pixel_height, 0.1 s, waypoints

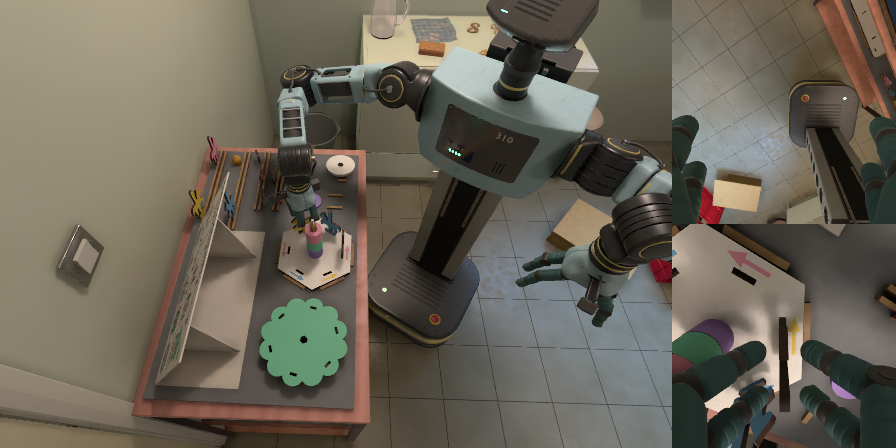R -92 832 557, 0 100 2, -45 -2 89, 22, tips 18 -19 131, 19 19 131, -19 19 131, -19 -19 131. L 401 629 256, 0 100 0, -83 0 55, 112, tips 19 66 131, 19 -66 131, -19 -66 131, -19 66 131. Base. Camera 936, 0 84 54, 100 0 0

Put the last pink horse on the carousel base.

R297200158500500501500t500500500i500500500m500501500r500500500 L561292306500500500500 B500500500
